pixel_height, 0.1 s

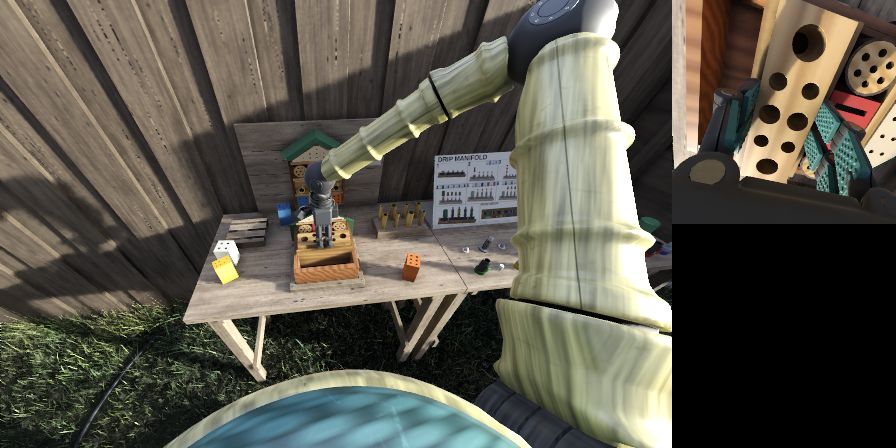R -43 550 545, 0 100 1, -12 -1 99, 56. Base. Camera 669, 0 67 74, 100 0 0

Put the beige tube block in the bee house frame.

R323236115500500500486 B500500500
